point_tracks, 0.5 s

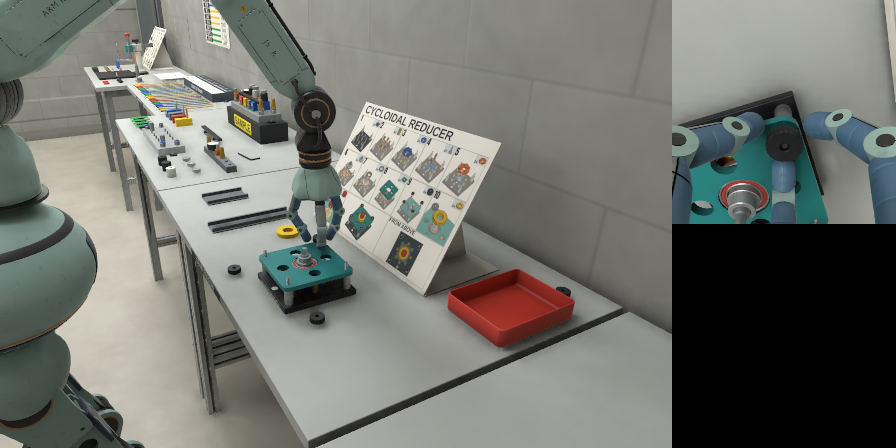R -33 26 992, 3 91 42, 94 12 -32, 33, tips 0 -24 146, 21 12 147, -21 12 146. Base. Camera 1305, 0 -91 -42
0: (315.2, 178.3, 0.942)
1: (305.6, 234.3, 1.001)
2: (330.5, 237.8, 0.984)
3: (0.000, -0.024, 0.146)
4: (0.021, 0.012, 0.147)
5: (-0.021, 0.012, 0.146)
base: (0.000, 0.000, 0.000)

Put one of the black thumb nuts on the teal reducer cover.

0: (315.4, 178.5, 0.942)
1: (307.9, 241.0, 0.975)
2: (327.6, 231.7, 1.010)
3: (0.000, -0.025, 0.146)
5: (-0.022, 0.013, 0.146)
base: (0.000, 0.000, 0.001)
